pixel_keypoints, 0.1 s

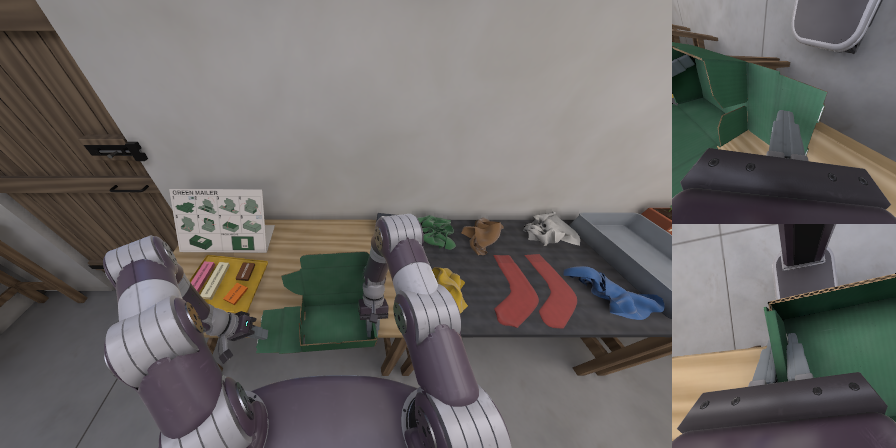R 128 381 792, 2 95 31, -100 4 -3, 14. L -247 376 763, 57 52 64, -82 43 38, 0. Base. Camera 846, 0 -73 -69

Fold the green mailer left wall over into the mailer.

R536617509539660501532661502 L382663489411679483415677484 B500500500
